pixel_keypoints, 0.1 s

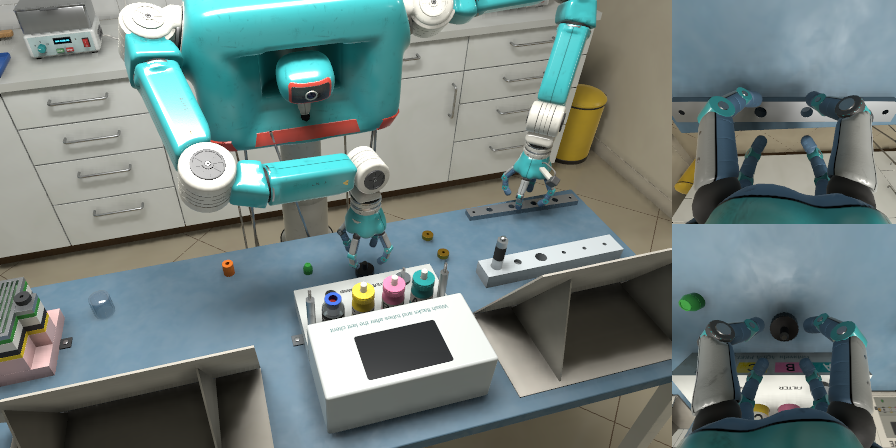R 61 61 1120, 2 76 65, 86 32 -40, 59, tips 0 -36 123, 36 0 123, 0 36 123, -36 0 123. L 460 -67 1292, 2 76 65, -55 55 -62, 65, tips 0 39 123, 39 0 123, 0 -39 123, -39 0 123. Base. Camera 838, -2 -76 -65

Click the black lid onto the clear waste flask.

R528476500510531501545552499t500500500i500500500m500500500r500500500 L697396500679472498692443502t500500500i500500500m500500500r500500500 B500500500
